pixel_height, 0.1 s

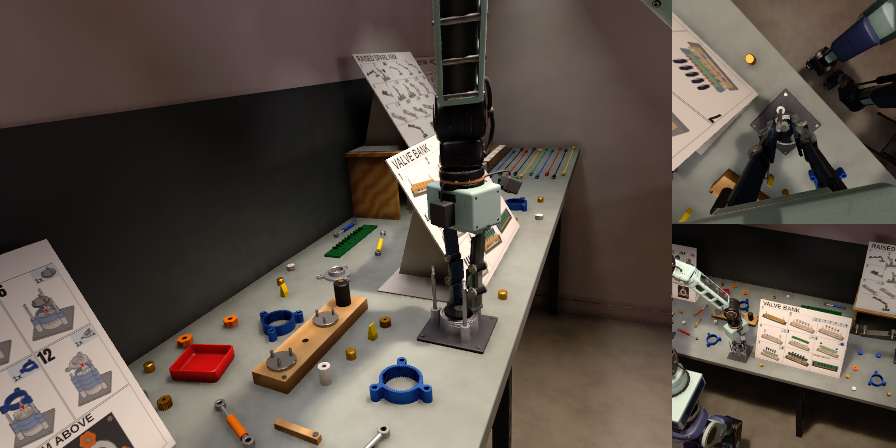R 167 350 634, 0 100 0, 49 0 -87, 25. Base. Camera 411, -4 31 95, 99 12 0

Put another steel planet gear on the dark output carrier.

R464284077500500500500 B500500500
